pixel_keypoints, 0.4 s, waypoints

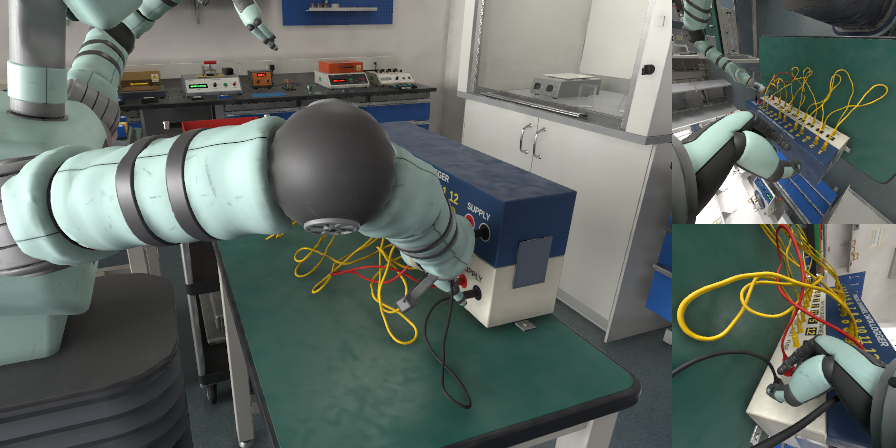R 189 110 767, 55 69 47, -21 -43 88, 9, tips 13 24 104, 13 54 105, 5 37 62. L -135 -382 1035, 52 46 72, -32 -68 66, 9, tips 13 -24 104, 13 -55 105, 5 -37 62. Base. Camera 458, -1 -92 -39

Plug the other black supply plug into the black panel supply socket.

R570507479612597477603579483t501499500i500500500m500500500 L398162500t500501500i500500500m500500500
